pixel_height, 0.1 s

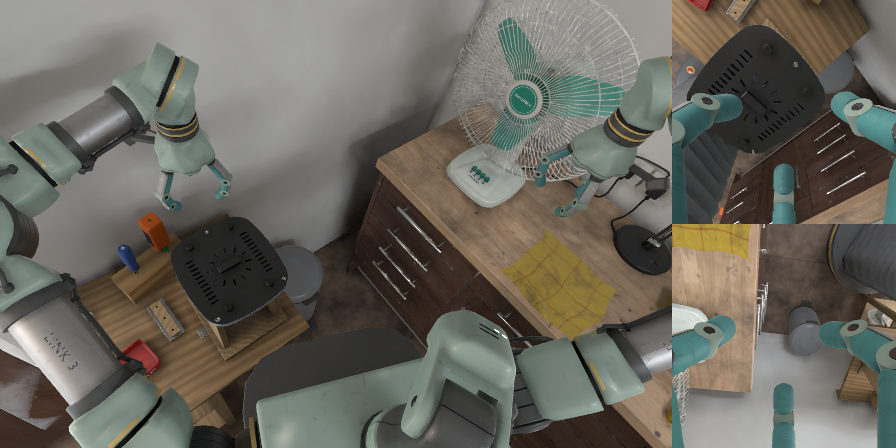R 487 514 439, 0 100 0, -97 0 -26, 67, tips 0 -48 147, 33 19 147, -33 19 147. L -180 603 448, 0 100 0, -42 0 91, 74, tips 0 48 147, 38 -22 147, -38 -22 147. Base. Camera 1066, 11 83 54, 99 -13 0

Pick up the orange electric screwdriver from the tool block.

R560192552500500500484t500512500i495497500m505497500 L168194449500449500486t500493499i488507498m512507498 B500500500
